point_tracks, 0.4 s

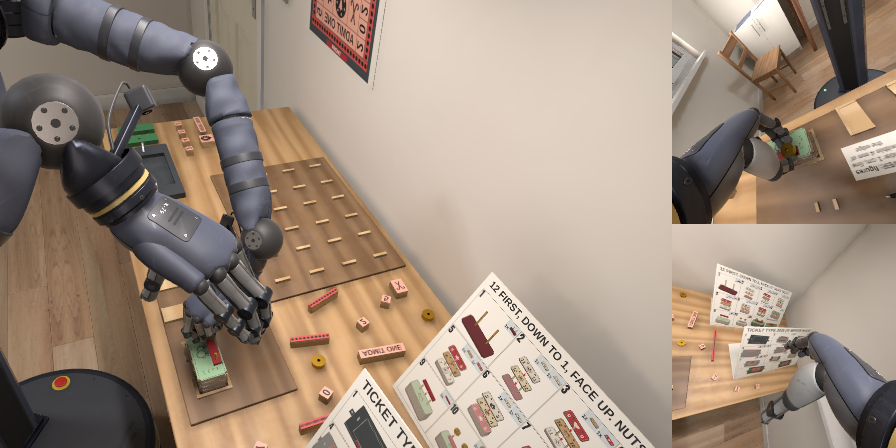R -133 80 538, -10 77 64, 98 19 -8, 96, tips 15 -12 123, 21 106 124, 4 106 125, -13 107 122, -28 104 102. L -240 198 992, -9 76 64, 82 -30 49, 18, tips 15 -29 124, 24 -63 126, 6 -62 125, -10 -42 61, -22 -40 55. Base. Camera 882, 10 -77 -64
0: (195.6, 209.8, 0.462)
1: (149.7, 290.7, 0.543)
2: (259.1, 313.6, 0.534)
3: (0.015, -0.012, 0.123)
4: (0.021, 0.106, 0.124)
5: (0.004, 0.106, 0.125)
6: (-0.013, 0.107, 0.122)
7: (-0.028, 0.104, 0.102)
10: (203.1, 284.3, 0.916)
11: (216.7, 324.5, 1.002)
12: (197.5, 332.6, 0.983)
13: (0.015, -0.029, 0.124)
14: (0.024, -0.063, 0.126)
15: (0.006, -0.062, 0.125)
16: (-0.010, -0.042, 0.061)
17: (-0.022, -0.040, 0.055)
base: (0.000, 0.000, 0.000)

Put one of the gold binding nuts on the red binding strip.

0: (195.3, 209.2, 0.462)
1: (149.4, 290.2, 0.543)
2: (258.8, 313.1, 0.534)
10: (203.0, 284.3, 0.916)
11: (215.7, 321.1, 1.008)
12: (198.0, 336.6, 0.976)
13: (0.015, -0.024, 0.125)
14: (0.024, -0.068, 0.126)
15: (0.006, -0.067, 0.125)
16: (-0.010, -0.042, 0.060)
17: (-0.021, -0.040, 0.054)
